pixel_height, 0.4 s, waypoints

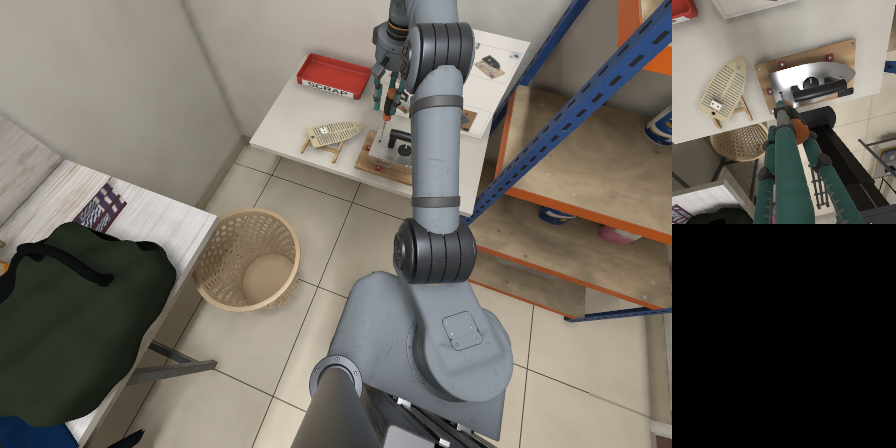R 144 587 626, 1 100 0, 99 -1 14, 38. Base. Camera 809, 0 92 40, 100 0 0

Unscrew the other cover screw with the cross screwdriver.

R386104222499388501486 B500500500
